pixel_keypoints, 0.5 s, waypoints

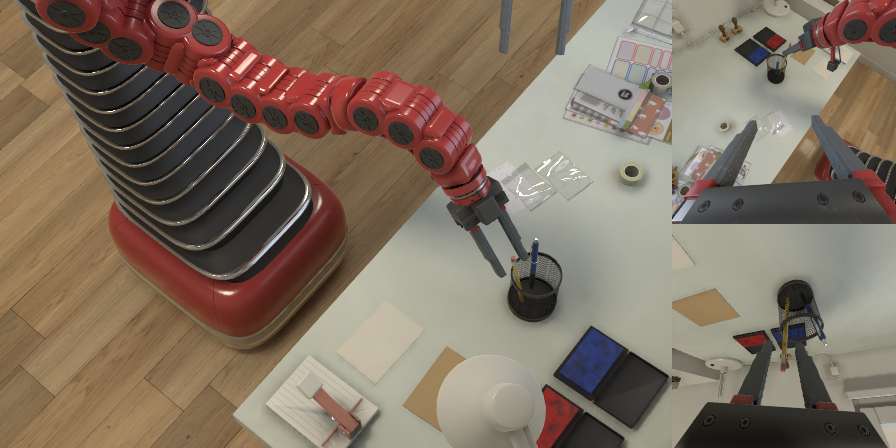R 273 58 1548, 50 76 42, 81 -58 10, 33. L 312 -283 1570, -4 94 35, -100 -2 -8, 80. Camera 1530, -9 -50 -86

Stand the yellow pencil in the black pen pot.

R603395489618514480667460483 L702129500
